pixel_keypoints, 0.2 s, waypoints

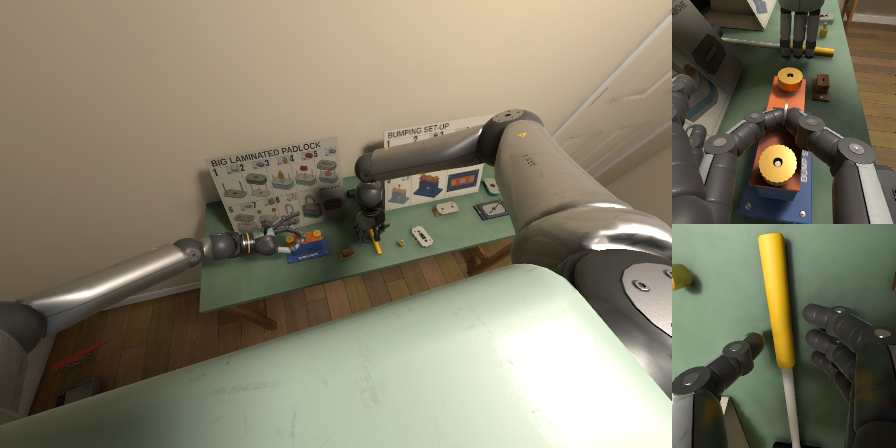R 133 35 822, 17 52 83, -96 27 3, 34, tips 0 -26 145, 23 24 147, 0 26 147, -23 31 148. L -117 43 729, 87 -8 48, 33 83 -45, 0, tips 0 8 144, 23 -78 145, 0 -5 145, -23 -77 145. Base. Head -16 58. Camera 1599, 0 -52 -85

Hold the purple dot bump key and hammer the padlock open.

R534484497541510498529514497t500500500i500500500m500498500r500494499 L426525500464522500463514500t500481489i500500500m500529481r500500500 E501500
